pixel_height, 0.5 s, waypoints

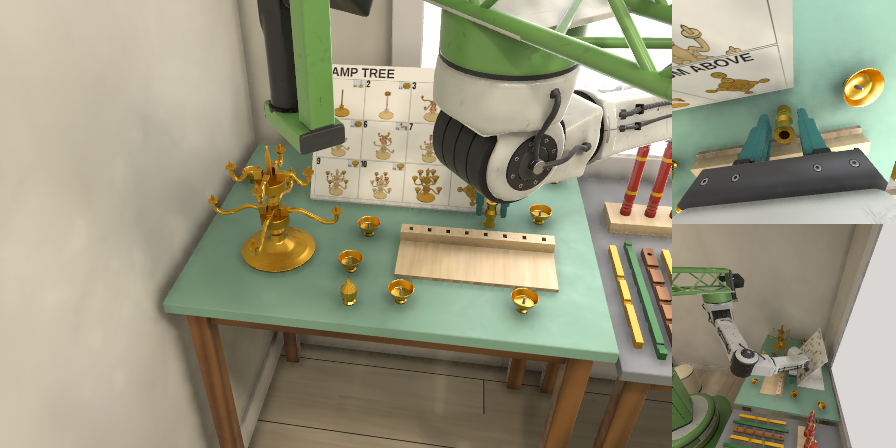R 294 724 1033, 1 100 0, 98 -1 -21, 38. Base. Camera 765, -2 59 81, 100 4 0

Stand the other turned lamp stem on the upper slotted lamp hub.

R490208040500501500462
